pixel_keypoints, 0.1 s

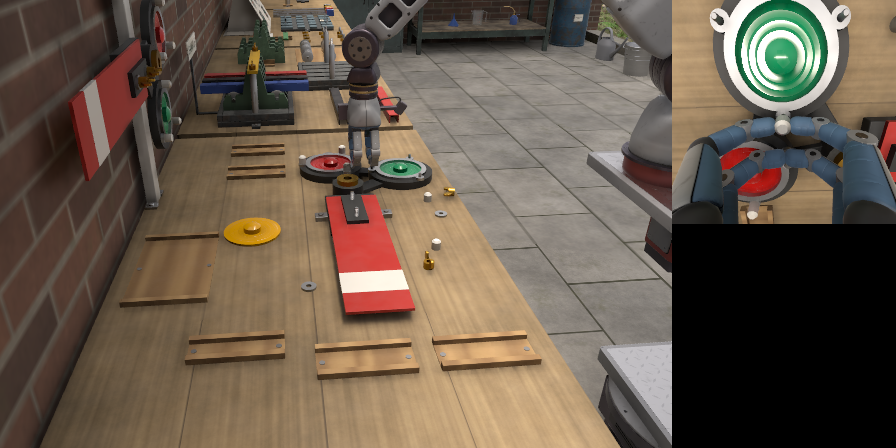R 60 -131 1291, 2 89 46, 9 46 -89, 11, tips 18 -14 131, 18 13 131, -18 7 128, -18 -6 128. Base. Camera 522, -1 -88 -47

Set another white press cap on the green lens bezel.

R526335503526412499527417507t500501499i500498499m500499499r500501499 B500500500
